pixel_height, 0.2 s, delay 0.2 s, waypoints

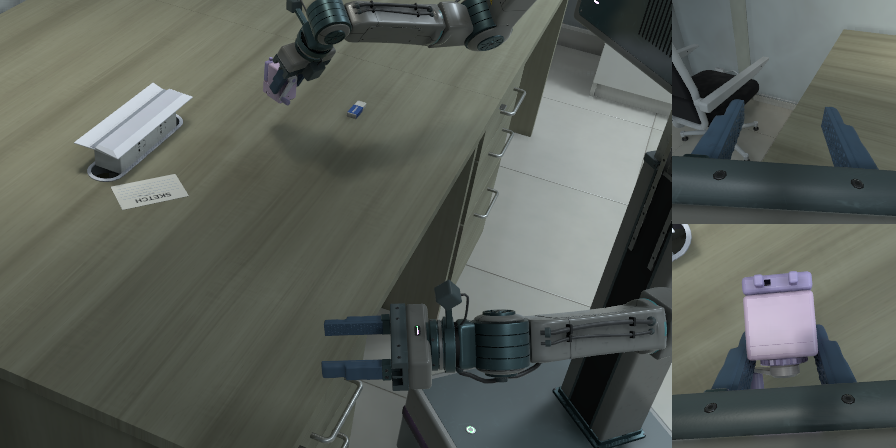R -15 887 1594, -34 86 37, 74 0 67, 45. L 74 808 789, -99 17 3, 4 6 100, 66. Camera 1013, 6 61 79, 100 -10 0

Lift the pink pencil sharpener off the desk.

R288088144501459501490 L330343204501506499500
